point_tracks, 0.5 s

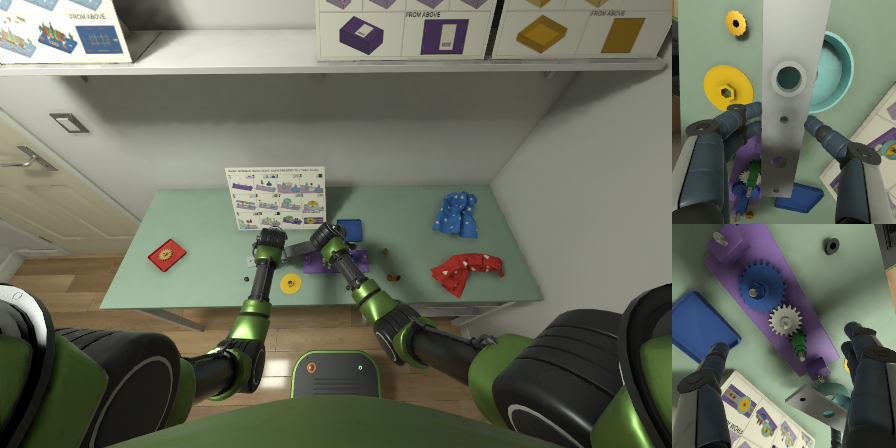R -1 108 977, 0 54 84, -47 75 -48, 126, tips 0 -72 146, 12 73 147, -12 72 147. L -221 117 985, 0 54 84, -29 -80 52, 42, tips 0 30 145, 12 -30 147, -12 -30 146. Base. Head 0 57. Camera 1795, 0 -54 -84
0: (334.8, 235.1, 0.876)
1: (342.8, 235.8, 1.012)
2: (326.0, 264.7, 0.943)
3: (0.000, -0.072, 0.146)
4: (0.012, 0.073, 0.147)
5: (-0.012, 0.072, 0.147)
10: (274.6, 237.3, 0.884)
11: (279.5, 245.2, 1.001)
12: (282.1, 258.5, 0.969)
13: (0.000, 0.030, 0.145)
14: (0.012, -0.030, 0.147)
15: (-0.012, -0.030, 0.146)
base: (0.000, 0.000, 0.000)
head: (0.001, 1.000)

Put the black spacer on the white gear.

0: (340.2, 247.1, 0.863)
1: (346.0, 248.2, 0.994)
2: (332.7, 273.9, 0.935)
3: (0.000, -0.059, 0.145)
4: (0.012, 0.058, 0.146)
5: (-0.012, 0.058, 0.146)
10: (274.5, 237.2, 0.884)
11: (279.7, 246.7, 0.997)
12: (281.7, 256.8, 0.973)
13: (0.000, 0.014, 0.141)
14: (0.012, -0.017, 0.143)
15: (-0.012, -0.016, 0.142)
